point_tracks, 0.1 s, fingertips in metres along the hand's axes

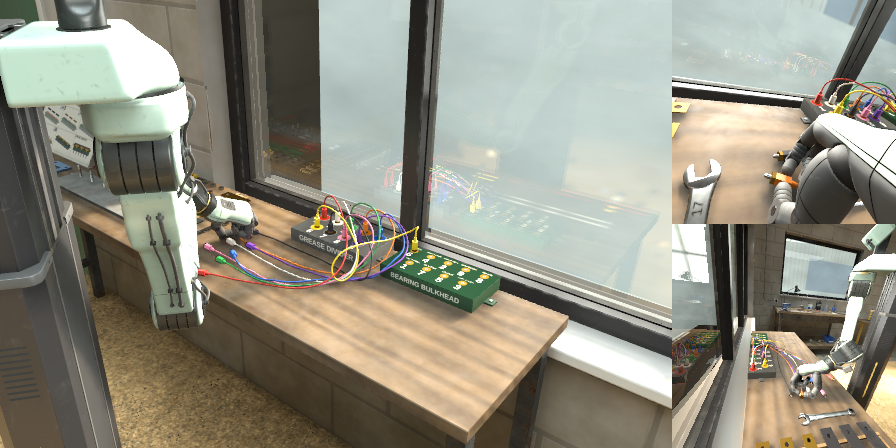R -268 33 1630, -1 69 73, 96 -20 21, 2, tips 23 40 128, 24 69 130, 8 53 83, -14 48 74. Base. Camera 742, 0 -90 -44
0: (232.2, 204.0, 1.543)
1: (233.2, 236.0, 1.628)
2: (241.1, 234.3, 1.633)
3 thumb: (0.023, 0.040, 0.128)
4 index: (0.024, 0.069, 0.130)
5 middle: (0.008, 0.053, 0.083)
6 ring: (-0.014, 0.048, 0.074)
base: (0.000, 0.000, 0.000)

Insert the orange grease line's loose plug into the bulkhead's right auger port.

0: (231.9, 200.6, 1.539)
1: (233.2, 232.8, 1.624)
2: (240.6, 231.2, 1.629)
3 thumb: (0.022, 0.042, 0.127)
4 index: (0.024, 0.066, 0.129)
5 middle: (0.008, 0.053, 0.079)
6 ring: (-0.014, 0.049, 0.072)
